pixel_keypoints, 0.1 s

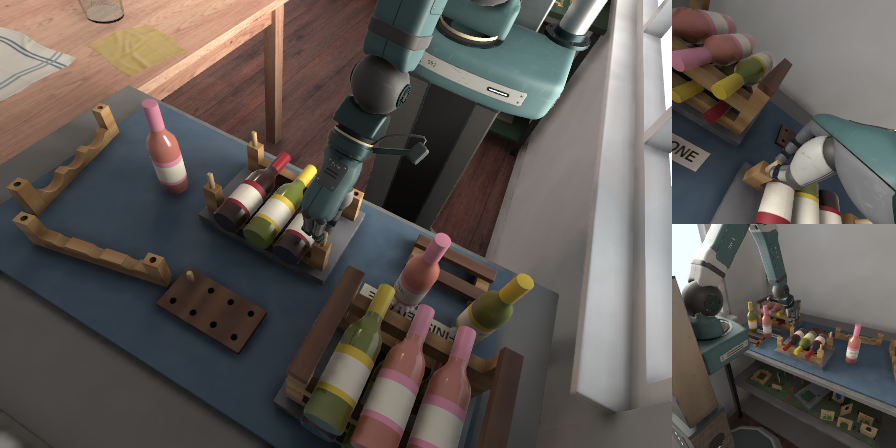R -19 13 599, -10 57 81, -60 62 -51, 0, tips 15 37 124, 16 57 126, 7 44 65. Base. Camera 1427, 13 -58 -81

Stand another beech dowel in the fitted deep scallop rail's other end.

R494439505t501510496i502489496m500501498 B500500500
